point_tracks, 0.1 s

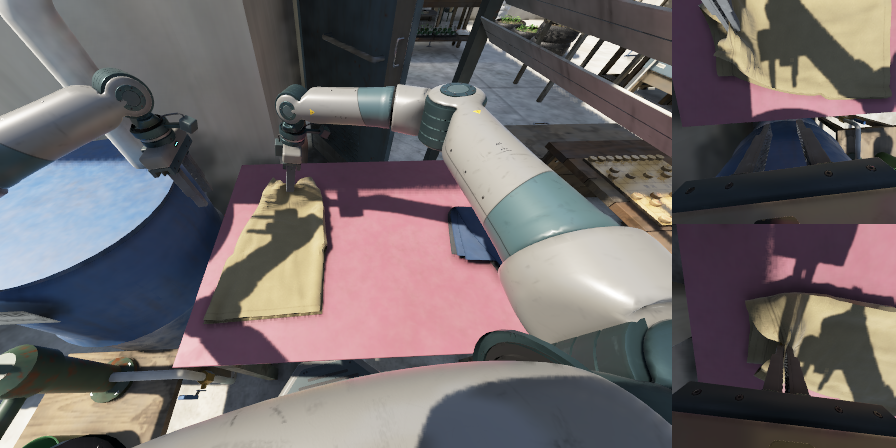R -148 -121 723, -19 62 76, 11 79 -61, 5. L -359 -80 609, 9 60 79, 11 78 -61, 46. Base. Head -12 52. Camera 575, 0 -61 -79
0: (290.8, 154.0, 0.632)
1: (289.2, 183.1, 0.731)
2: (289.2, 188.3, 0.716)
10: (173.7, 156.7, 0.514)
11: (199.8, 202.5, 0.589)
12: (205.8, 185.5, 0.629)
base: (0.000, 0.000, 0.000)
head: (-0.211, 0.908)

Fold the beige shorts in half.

0: (294.0, 154.0, 0.628)
1: (289.4, 183.5, 0.724)
2: (289.3, 187.8, 0.712)
10: (189.8, 150.6, 0.546)
11: (213.6, 194.6, 0.621)
12: (218.5, 178.8, 0.661)
